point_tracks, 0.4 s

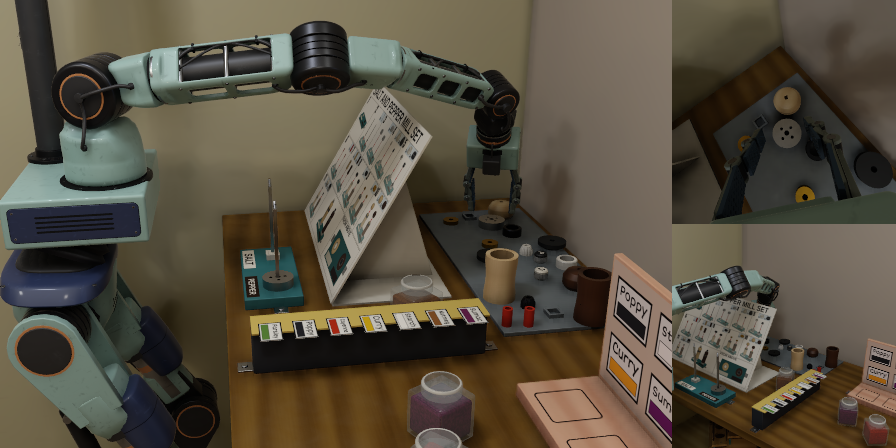R 316 -45 1590, 13 65 75, 97 7 -23, 68. Base. Camera 599, -1 -93 -36
0: (492.1, 158.5, 1.500)
1: (469.1, 199.1, 1.600)
2: (513.1, 202.0, 1.580)
base: (0.000, 0.000, 0.000)

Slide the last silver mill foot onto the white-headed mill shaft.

0: (492.3, 164.4, 1.504)
1: (469.7, 204.6, 1.604)
2: (513.6, 207.4, 1.583)
